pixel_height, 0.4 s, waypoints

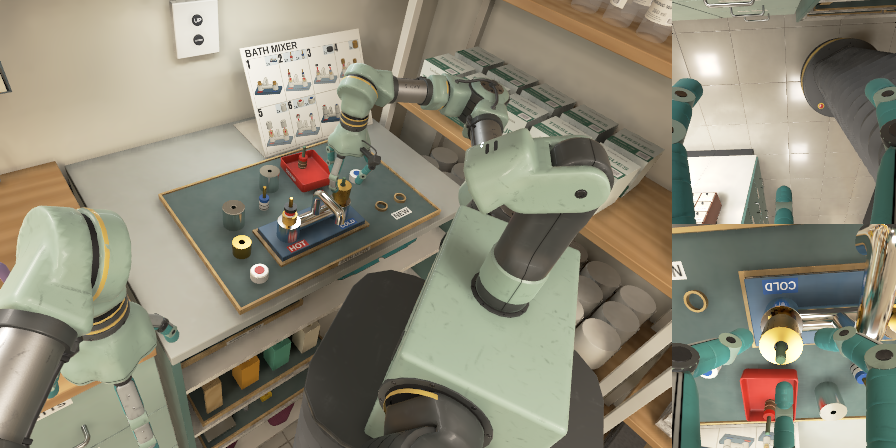R 111 672 848, 0 100 1, -100 0 -7, 61, tips 0 -39 147, 33 19 147, -33 19 146. L -174 547 250, 0 100 0, 42 0 91, 142, tips 0 82 147, 71 -41 147, -71 -41 147. Base. Camera 818, 10 69 71, 99 -14 0

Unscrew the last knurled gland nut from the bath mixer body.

R341185123500498499499t500501500i500500500m501500500 L124386271 B500500500
